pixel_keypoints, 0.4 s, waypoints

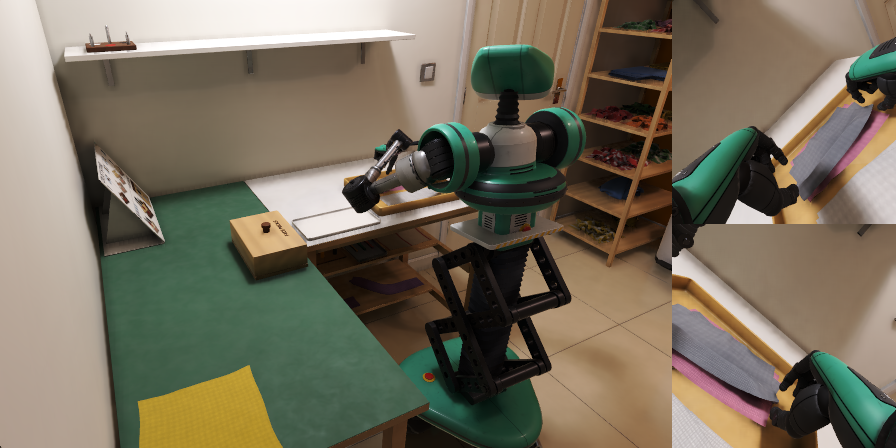R 367 -222 2044, -17 70 70, -51 -67 54, 13, tips 15 26 124, 15 65 125, 6 43 74, -10 40 66, -21 39 59. L 203 -226 1893, -12 75 65, 24 65 -72, 17, tips 15 -24 124, 15 -69 125, 6 -44 74, -10 -40 66, -21 -39 60. Base. Camera 815, 0 -88 -47

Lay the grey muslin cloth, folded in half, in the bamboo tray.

R592395493582428499580423495t500502500i499502500m500501500r500500500l500500500 L554377500550420498546410502t500501500i500500500m500500499r500500500l501500500 B500500500
